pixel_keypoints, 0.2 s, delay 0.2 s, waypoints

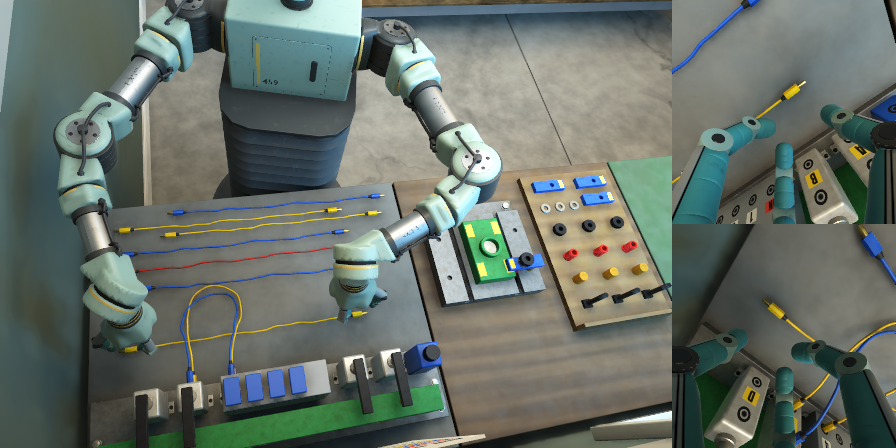R -401 232 980, -20 50 84, 91 -22 35, 38, tips 0 -46 147, 15 8 146, -15 9 146. L 33 177 1072, -1 47 88, 100 -6 4, 38, tips 0 47 147, 15 -9 147, -15 -9 147. Base. Camera 1134, 13 -42 -90

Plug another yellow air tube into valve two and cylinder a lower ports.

R289652522286678528315670521t500500500i500500500m500500500 L518598523526619526498625519t500499500i500500501m499499501 B500500500
